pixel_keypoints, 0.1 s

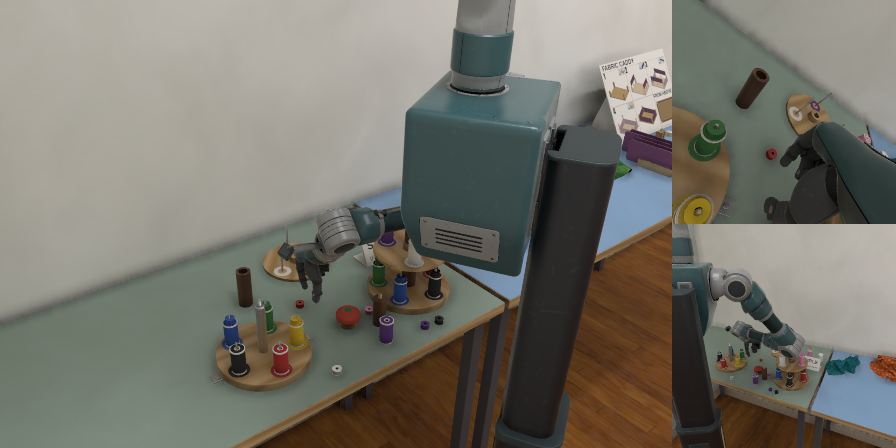R -56 143 1341, 1 87 49, -46 -43 78, 24, tips 15 20 124, 15 74 126, 6 44 74, -10 41 66, -21 39 59. Base. Camera 885, -1 -87 -50

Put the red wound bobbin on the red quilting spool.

R466519536470595537464581533t500500500i500500500m500500500r500500500l500500500 B500500500
